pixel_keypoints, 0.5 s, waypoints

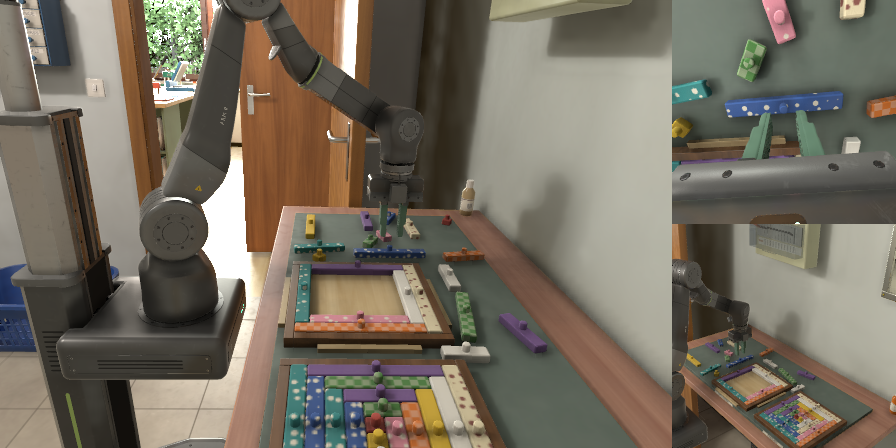R 121 14 943, -3 93 36, 100 1 7, 26. Base. Camera 427, 4 -93 -36

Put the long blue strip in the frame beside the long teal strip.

R557452513543529512563529512
